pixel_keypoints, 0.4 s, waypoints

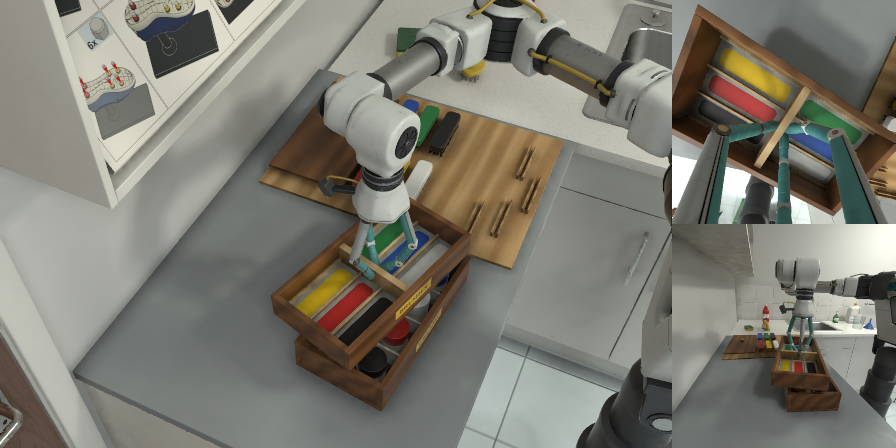R 66 70 1230, 0 67 74, 65 -56 51, 6, tips 0 -15 199, 5 4 198, -6 4 198. Base. Camera 1087, 0 -67 -74

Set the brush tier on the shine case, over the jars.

R556502492548582493554569492t500522492i496486496m504487496 B500500500
